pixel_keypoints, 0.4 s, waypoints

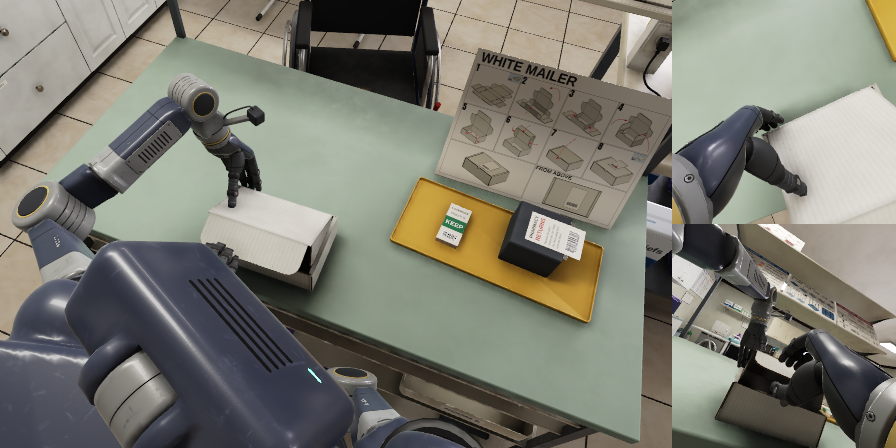R -226 67 858, 13 -47 87, 27 -83 -48, 33, tips 15 23 124, 21 71 125, 4 71 125, -12 71 122, -28 73 109. L -191 -63 983, 6 94 34, -25 34 -91, 96, tips 15 12 123, 21 -105 124, 4 -106 125, -13 -107 122, -28 -104 102. Base. Camera 1753, 4 -54 -84

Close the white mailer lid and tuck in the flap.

R351614478362588486374547498t500500500i500500500m500501500r500500500 L401369500396467500419442500t500498500i500500500m500501500r500500500l500500500 B500500500
